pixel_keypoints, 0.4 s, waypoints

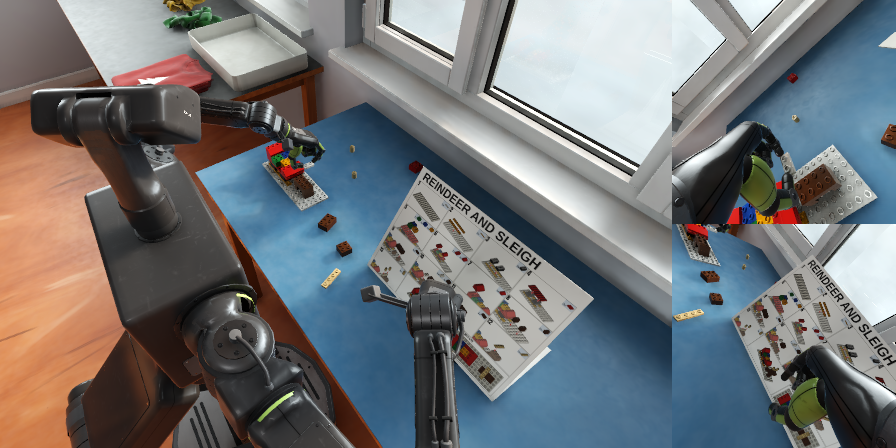R 174 187 799, 3 66 75, 40 -70 59, 22, tips 15 21 124, 15 72 125, 6 43 74, -10 40 66, -21 39 60. L -83 -175 1198, 3 65 76, -86 40 -31, 16, tips 17 -25 107, 17 -67 109, 7 -45 65, -10 -43 58, -22 -41 52. Base. Camera 875, -2 -66 -75

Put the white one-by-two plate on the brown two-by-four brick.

R596590501583654499590624503t500501500i500499500m499500500r500500500l501500499 L468361501469413503474409499t500497498i501506497m500500500r500500500l501500500 B489495525
